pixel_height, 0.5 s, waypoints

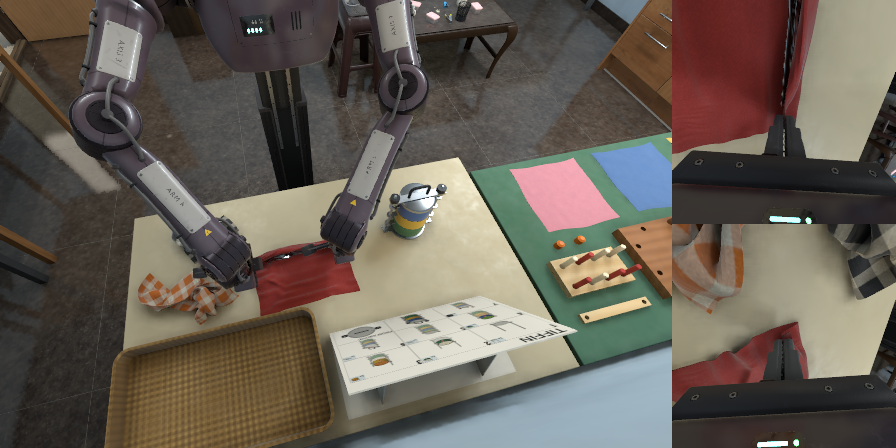R -222 813 343, 1 91 41, -22 -40 89, 1. L 7 813 412, -9 92 39, -21 -40 89, 2. Base. Camera 844, 1 86 51, 100 -1 0

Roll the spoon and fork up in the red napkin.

R253270026491500499521 L337247030491500498518
